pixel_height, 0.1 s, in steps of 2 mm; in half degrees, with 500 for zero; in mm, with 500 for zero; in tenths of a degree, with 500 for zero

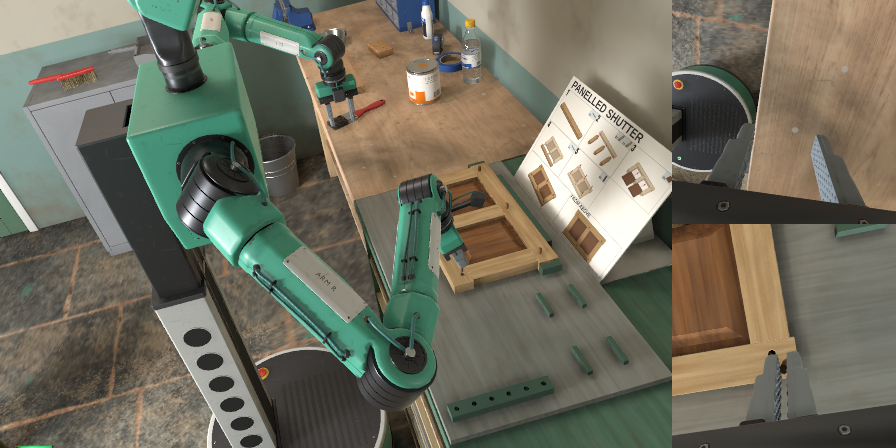R 109 884 890, 33 94 6, 20 0 -98, 6. L -133 842 1483, 0 100 0, 98 -1 20, 50. Base. Camera 1870, -11 64 76, 98 18 0

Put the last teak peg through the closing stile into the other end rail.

R460254492500500500494 L341118514 B500500500
